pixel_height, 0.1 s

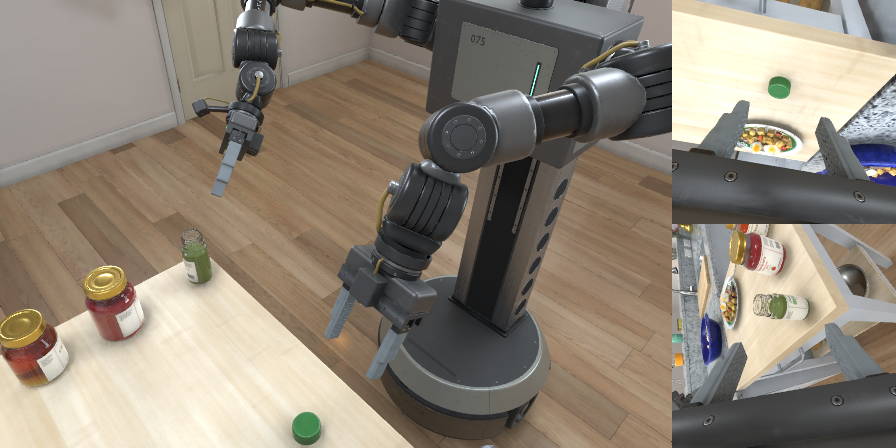R -206 519 764, -25 53 -81, -32 74 59, 81. L 26 524 402, -38 87 -31, 64 0 -77, 69. Camera 644, 0 63 78, 100 0 0

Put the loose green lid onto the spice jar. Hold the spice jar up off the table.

R217198100495482537497 L339368092494500506500
